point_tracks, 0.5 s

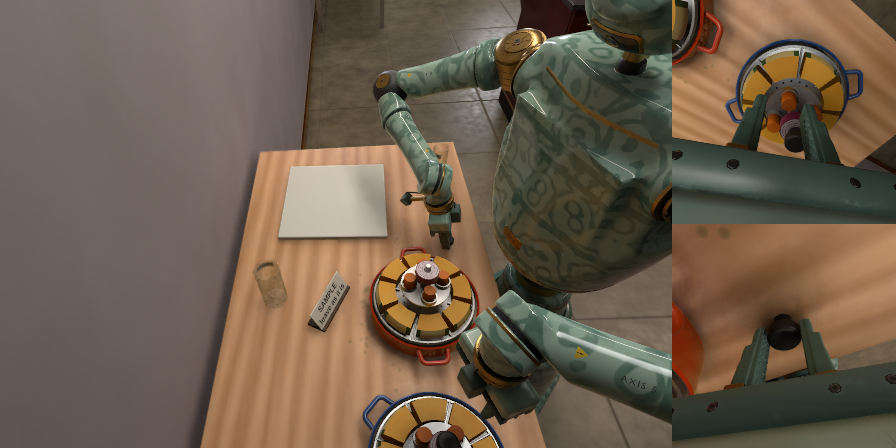R 288 39 1066, 31 67 67, 25 -74 62, 32. L 216 258 610, 7 66 75, 32 69 -64, 36. Base. Camera 867, -7 -66 -75
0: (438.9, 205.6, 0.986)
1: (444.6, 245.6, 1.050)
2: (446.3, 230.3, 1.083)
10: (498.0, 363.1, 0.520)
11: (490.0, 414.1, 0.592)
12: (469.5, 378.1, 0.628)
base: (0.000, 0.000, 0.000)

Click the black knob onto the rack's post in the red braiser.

0: (439.4, 197.5, 0.954)
1: (445.4, 237.7, 1.021)
2: (446.8, 225.1, 1.048)
10: (498.0, 363.2, 0.520)
11: (490.0, 414.2, 0.592)
12: (469.5, 378.1, 0.628)
